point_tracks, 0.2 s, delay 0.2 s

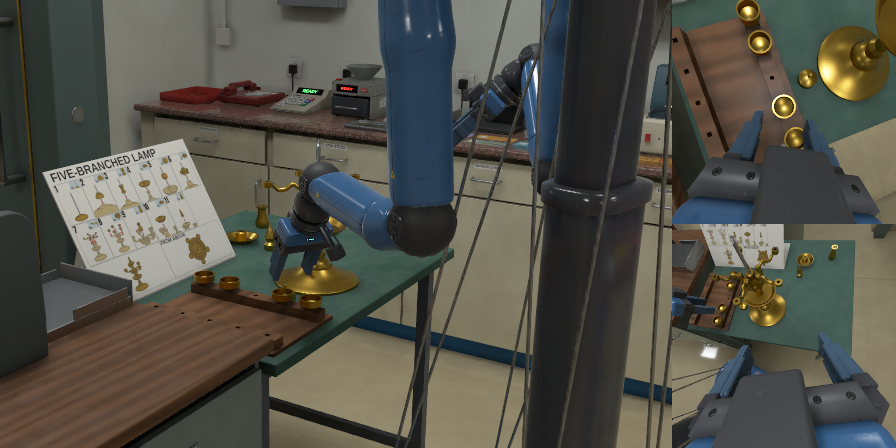R 250 -188 1883, -70 63 33, 20 -27 94, 94. L -85 86 1700, -27 70 66, 86 -13 49, 58. Base. Camera 673, 2 -96 -28
0: (496.7, 95.4, 1.844)
1: (451.3, 138.8, 1.830)
2: (455.2, 129.1, 1.937)
10: (305.7, 223.6, 1.621)
11: (308.1, 264.8, 1.719)
12: (271.7, 271.1, 1.680)
base: (0.000, 0.000, 0.000)

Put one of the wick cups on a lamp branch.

10: (305.1, 225.3, 1.623)
11: (307.6, 266.3, 1.721)
12: (271.3, 272.7, 1.683)
